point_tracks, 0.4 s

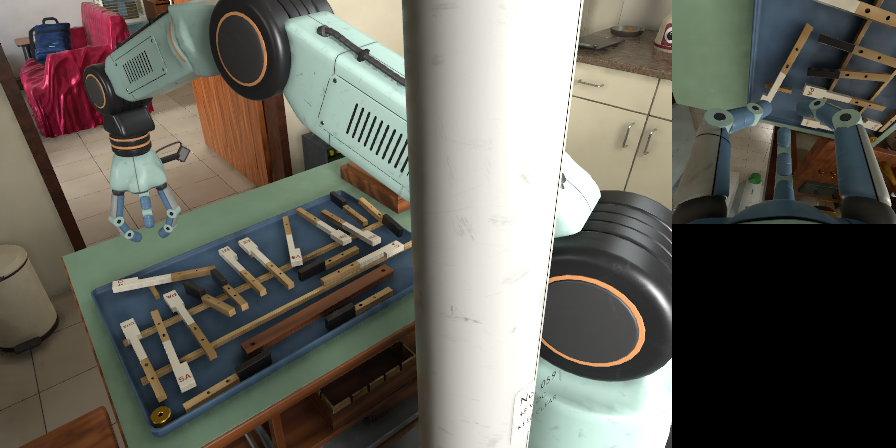R -331 8 844, -2 85 52, 35 49 -80, 34, tips 0 -25 147, 21 12 147, -21 12 147. Base. Camera 1415, -5 -84 -55
0: (135.2, 165.4, 0.781)
1: (147.9, 219.9, 0.865)
2: (149.0, 235.1, 0.822)
3: (0.000, -0.025, 0.147)
4: (0.021, 0.012, 0.147)
5: (-0.021, 0.012, 0.147)
base: (0.000, 0.000, 0.000)

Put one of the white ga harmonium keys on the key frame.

0: (127.1, 167.5, 0.783)
1: (140.1, 221.5, 0.867)
2: (140.8, 236.9, 0.825)
4: (0.021, 0.013, 0.147)
5: (-0.021, 0.013, 0.147)
